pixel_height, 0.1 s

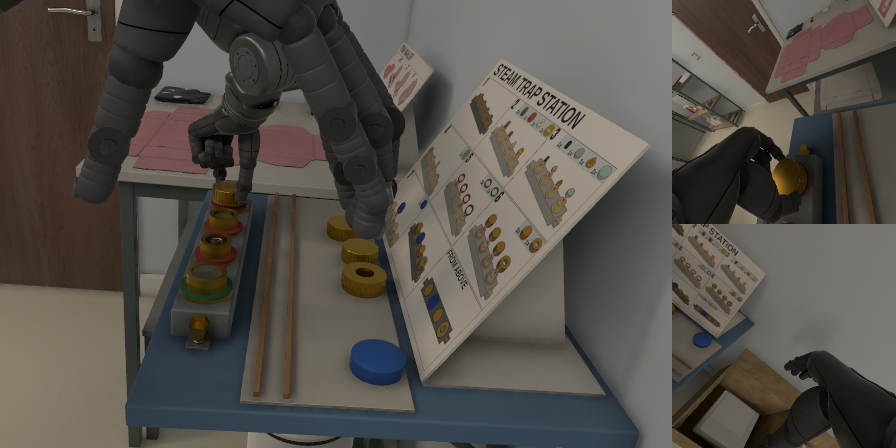R -36 104 261, 0 100 0, 99 0 12, 96, tips 15 -12 123, 21 106 124, 4 106 125, -13 107 122, -28 104 102. L -113 320 801, 0 100 0, 60 0 -80, 26, tips 15 -18 124, 15 -74 125, 6 -45 63, -10 -42 56, -22 -42 51. Base. Camera 386, 5 41 91, 99 -11 0

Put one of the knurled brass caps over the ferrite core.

R229184282500500500500 L229186064500559500485t501481496i502518496m500500500r500500500l500500500 B500500500
